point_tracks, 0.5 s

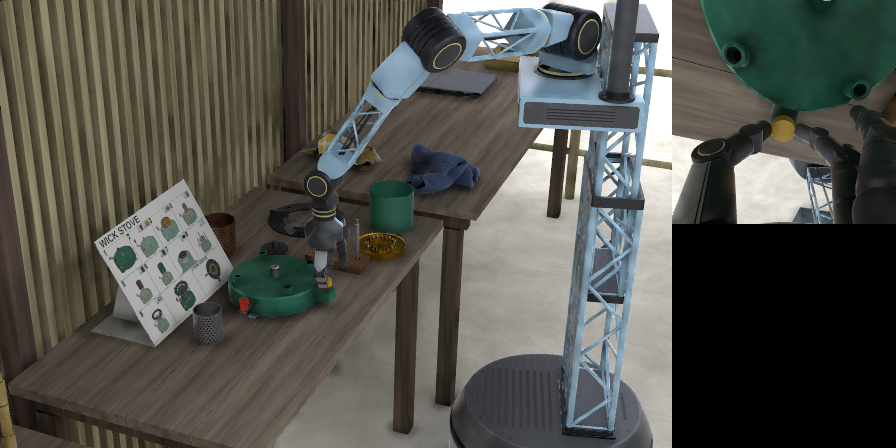R -28 140 2785, 1 90 43, 20 -43 88, 28, tips 0 -28 175, 30 94 176, 0 23 177, -30 95 176. Base. Camera 1420, 0 -90 -43
0: (323.5, 235.3, 2.733)
1: (322.3, 280.5, 2.764)
2: (326.2, 272.0, 2.806)
3: (0.000, -0.028, 0.175)
4: (0.030, 0.094, 0.176)
5: (0.000, 0.023, 0.177)
6: (-0.030, 0.095, 0.176)
base: (0.000, 0.000, 0.000)

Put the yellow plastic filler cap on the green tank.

0: (323.7, 236.8, 2.734)
1: (323.1, 280.6, 2.772)
2: (325.7, 274.8, 2.801)
3: (0.000, -0.014, 0.171)
5: (0.000, 0.004, 0.170)
